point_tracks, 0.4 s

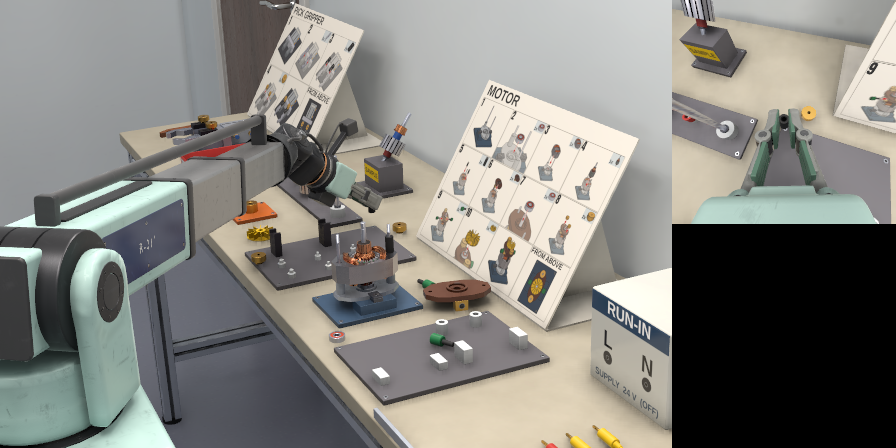R 59 -44 1999, 63 33 70, 67 22 -71, 11. Base. Camera 729, -6 -93 -36
0: (325.1, 174.2, 1.915)
1: (362.0, 196.7, 2.010)
2: (374.0, 200.3, 1.988)
base: (0.000, 0.000, 0.000)

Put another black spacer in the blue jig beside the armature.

0: (309.8, 171.6, 1.807)
1: (353.9, 196.7, 1.895)
2: (361.6, 199.3, 1.881)
